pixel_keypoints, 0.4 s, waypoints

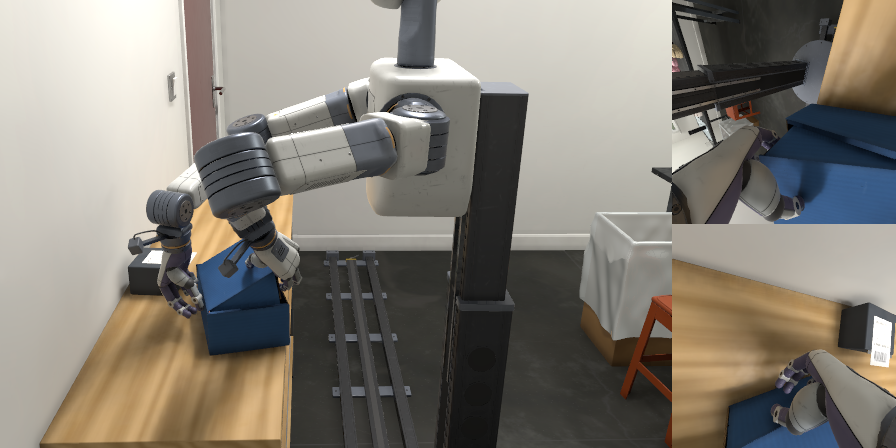R -298 175 1394, 54 83 10, -66 35 67, 22, tips 14 28 124, 24 64 125, 6 65 125, -10 40 66, -22 39 59. L -142 104 1392, -34 30 89, -85 -50 -15, 61, tips 15 -7 124, 24 -83 125, 6 -83 126, -10 -40 66, -21 -39 59. Base. Camera 730, 1 -94 -35

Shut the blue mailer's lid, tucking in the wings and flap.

R325553500364619499351628502t499498500i500500500m500500499r500500500l500500500 L453556514423578510451590511t500495500i499503500m500502499r500500500l499500501 B500500500
